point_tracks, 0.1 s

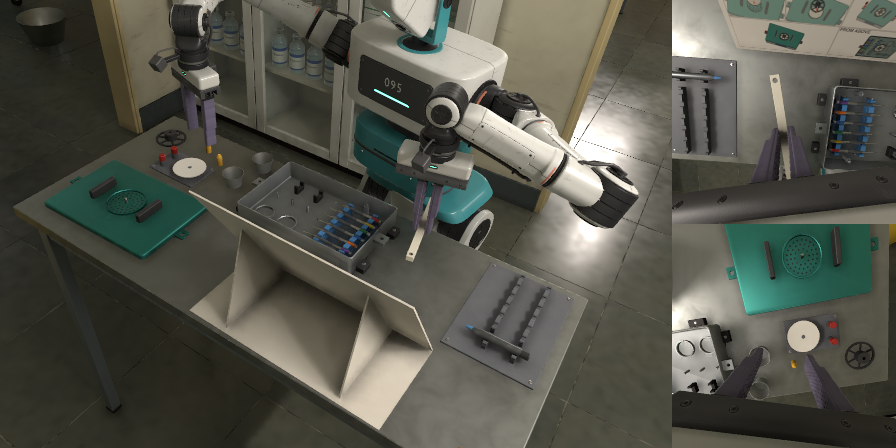R -307 -210 1319, -6 75 66, -63 -54 56, 70. L 168 0 1117, -5 75 66, -93 -27 23, 13. Base. Camera 1714, 5 -75 -66
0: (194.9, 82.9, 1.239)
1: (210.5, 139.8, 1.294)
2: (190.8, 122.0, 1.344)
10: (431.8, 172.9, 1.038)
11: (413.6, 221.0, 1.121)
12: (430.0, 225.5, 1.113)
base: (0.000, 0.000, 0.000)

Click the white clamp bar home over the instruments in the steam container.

0: (194.8, 82.9, 1.240)
1: (210.4, 139.8, 1.294)
2: (190.7, 122.1, 1.344)
10: (408.8, 160.5, 1.055)
11: (395.7, 209.1, 1.137)
12: (405.5, 212.2, 1.132)
